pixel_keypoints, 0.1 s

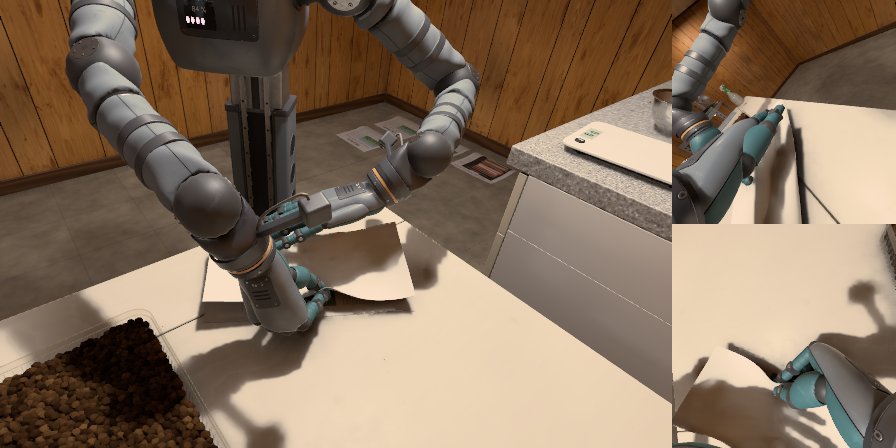R -24 95 562, 37 6 93, 12 99 -11, 0, tips 15 39 125, 23 49 125, 4 46 124, -11 42 119, -28 49 109. L -31 42 639, -30 83 47, 93 15 33, 26, tips 55 -104 75, 32 -138 103, 4 -151 105, -18 -145 97, -40 -124 85. Camera 1192, 6 -80 -60

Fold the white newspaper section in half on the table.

R434623509479594507480616507t503527489i497486493m500497498r499506502 L539434502528539503498531502t500500500i495495494m500497497r500500500l500499499
